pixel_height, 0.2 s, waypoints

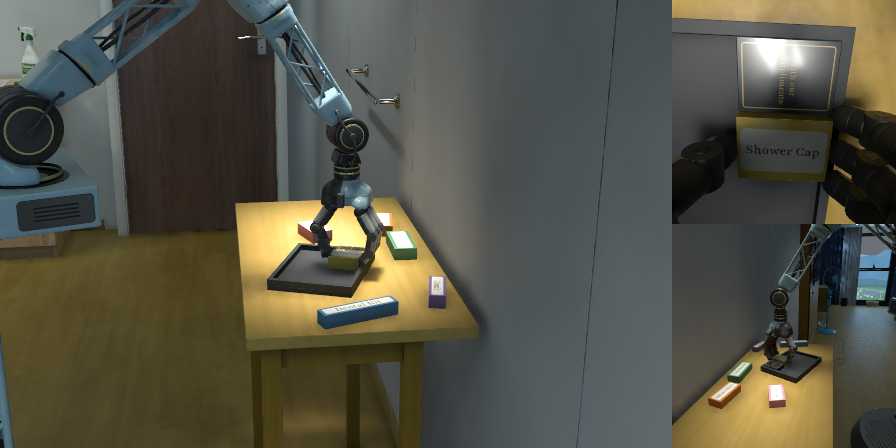R 24 728 2020, 0 100 0, 97 0 -25, 70, tips 0 -48 176, 30 45 178, 0 45 178, -30 45 178. Camera 780, 0 31 95, 100 0 0

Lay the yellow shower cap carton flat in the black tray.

R346250051500499500501t500499500i500501500m500501500r500501500
